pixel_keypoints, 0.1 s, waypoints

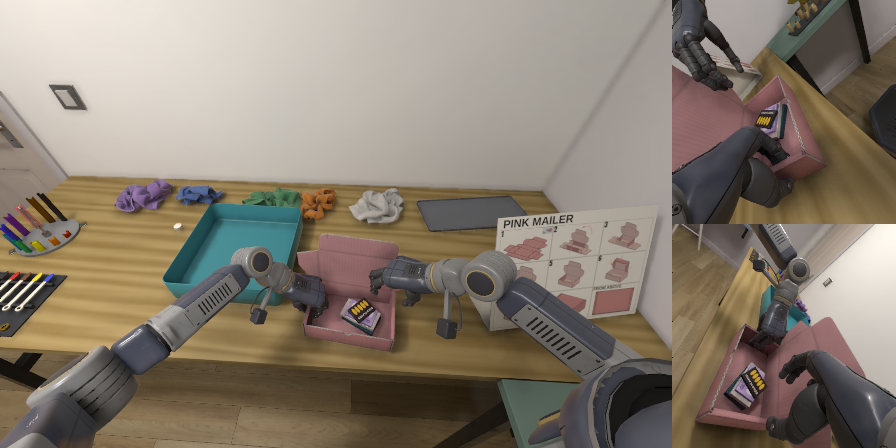R 127 163 631, -7 57 82, -88 -42 22, 55, tips 14 12 124, 24 81 125, 7 82 125, -10 40 66, -21 39 59. L -63 231 723, 1 66 76, -100 -2 3, 5, tips 12 -34 124, 23 -53 125, 6 -55 125, -10 -43 56, -22 -42 51. Base. Head -10 43. Camera 698, 0 -72 -69

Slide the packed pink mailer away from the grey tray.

R560565514563610513531588510t500500500i500500500m500500500r500501499l499500500 L465594506466626505473626505t503490497i500504499m500506497r501501500l501501501 B493507477 E495501
